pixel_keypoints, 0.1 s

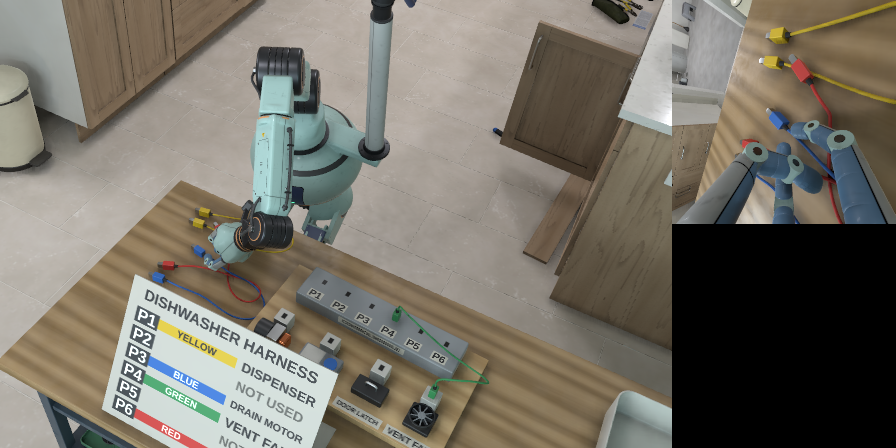R -288 60 1696, -61 18 77, 54 81 23, 26, tips 0 28 102, 15 9 146, -15 8 147. Base. Camera 1333, 9 -68 -72

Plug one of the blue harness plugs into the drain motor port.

R398525504367526505378550504t500500500i500500500m500500500 B500500500
